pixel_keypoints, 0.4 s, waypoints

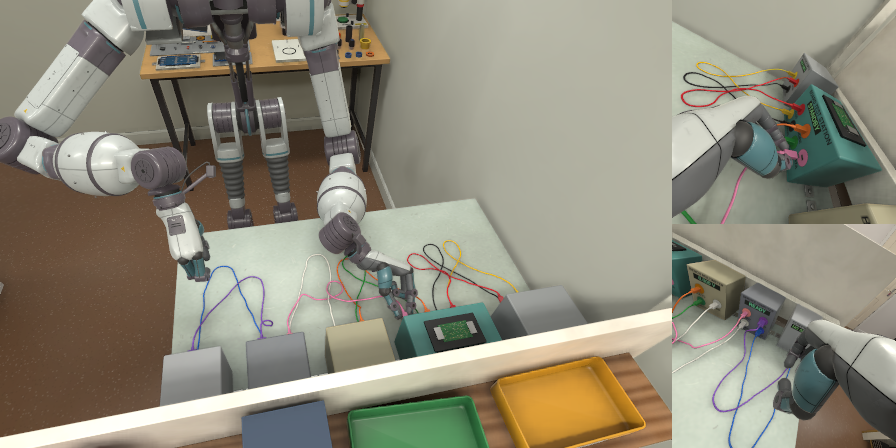R -309 101 924, 10 63 77, 20 75 -63, 10, tips 24 37 133, 26 80 135, 9 54 93. L 168 217 977, 21 96 -18, -91 12 -40, 0, tips 20 -44 153, 24 -73 155, 9 -55 78. Base. Camera 943, 4 -65 -76

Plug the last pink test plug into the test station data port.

R350516500370552502370571498t500499500i500500500m500500500 L555561487563633494570631494t502488497i502511497m500500500 B500500500
